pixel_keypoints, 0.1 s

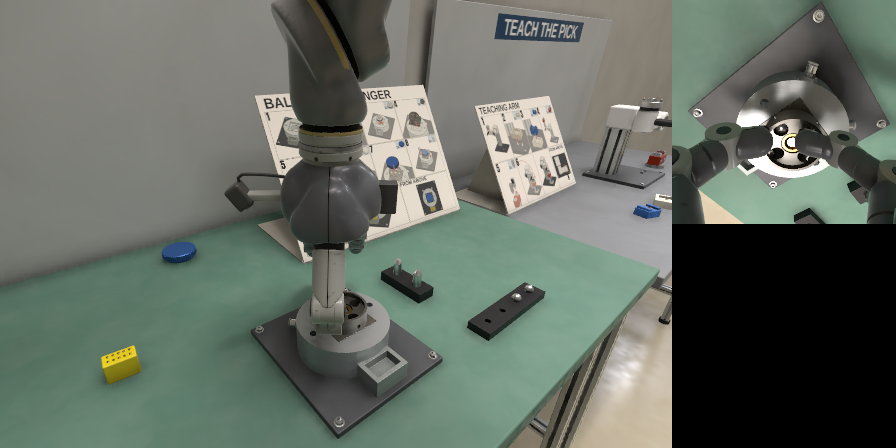R -6 95 425, -1 90 43, 3 -43 90, 17, tips 0 -21 158, 30 120 161, 0 19 161, -30 125 157. Base. Camera 337, 1 -91 -43

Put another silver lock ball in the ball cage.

R497474500496631505497605495t500500500i500503497m500500500r500500500 B500500500
